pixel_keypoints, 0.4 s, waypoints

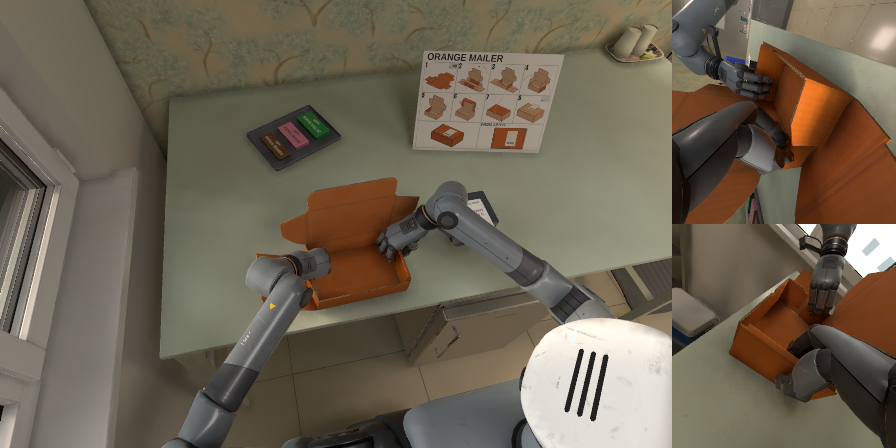R 163 85 1024, -1 56 83, -97 18 -14, 4, tips 17 39 121, 25 59 124, 6 60 123, -14 67 120. L -62 103 991, -15 -2 99, -97 18 -14, 0, tips 17 -38 123, 24 -52 125, 6 -51 124, -13 -50 120. Base. Camera 1938, 2 -55 -84

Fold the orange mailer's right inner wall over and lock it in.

R566510501562545500557546501t503521491i499486495m500493498r500497500 L479567504469559503480557504t500503500i500498500m500498500r500498500 B500500500
